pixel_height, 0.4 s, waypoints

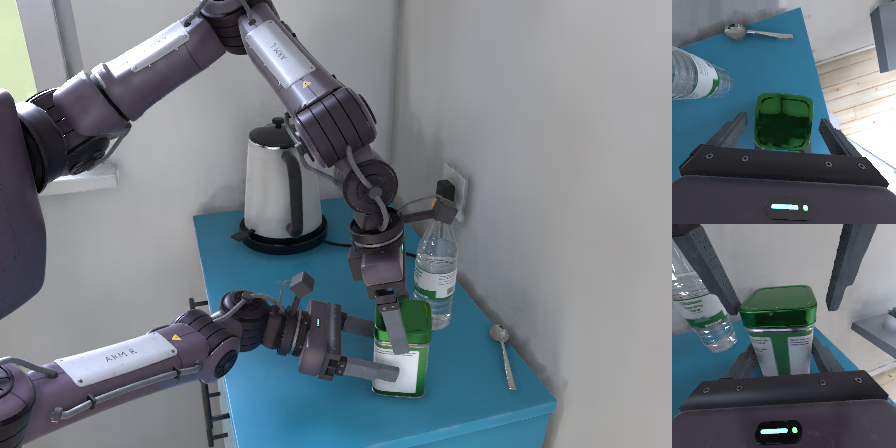R 76 565 660, 97 26 -1, -1 0 -100, 74. L 91 501 658, 26 97 -2, -10 0 -100, 104. Camera 614, 0 48 88, 100 -1 0

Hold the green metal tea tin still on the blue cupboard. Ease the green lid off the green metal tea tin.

R386352049500500500486 L399316113500500500463
